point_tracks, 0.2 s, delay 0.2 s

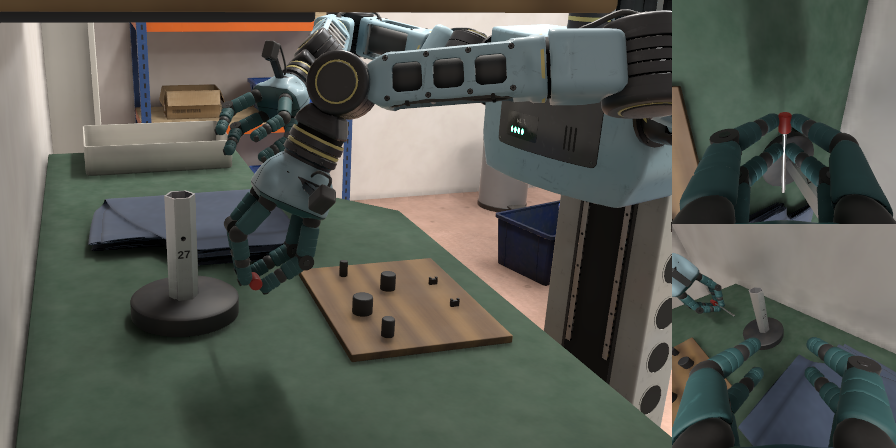R -131 -119 1111, -49 67 -56, -84 -20 51, 47, tips 19 -32 132, 19 31 131, -19 31 131, -19 -31 131. L -89 51 847, -44 89 14, -84 -34 -43, 9, tips 19 13 131, 19 -12 131, -19 -8 131, -19 8 131. Camera 436, 3 -94 -33
0: (287.7, 91.6, 1.179)
1: (262.0, 143.1, 1.095)
2: (225.3, 136.4, 1.128)
3: (0.019, -0.032, 0.132)
4: (0.019, 0.031, 0.131)
5: (-0.019, 0.031, 0.131)
6: (-0.019, -0.031, 0.131)
10: (300.9, 171.1, 0.829)
11: (241.3, 265.8, 0.840)
12: (264.5, 274.2, 0.853)
13: (0.019, 0.013, 0.131)
14: (0.019, -0.012, 0.131)
15: (-0.019, -0.008, 0.131)
16: (-0.019, 0.008, 0.131)

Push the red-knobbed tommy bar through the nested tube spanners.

0: (287.9, 91.5, 1.179)
1: (262.5, 143.0, 1.094)
2: (225.3, 136.2, 1.129)
3: (0.019, -0.033, 0.132)
4: (0.019, 0.032, 0.131)
5: (-0.019, 0.033, 0.131)
6: (-0.019, -0.033, 0.131)
10: (267.4, 177.1, 0.827)
11: (194.4, 263.7, 0.828)
12: (209.5, 272.7, 0.837)
13: (0.019, 0.004, 0.128)
14: (0.019, 0.002, 0.125)
15: (-0.019, 0.004, 0.125)
16: (-0.019, -0.005, 0.125)
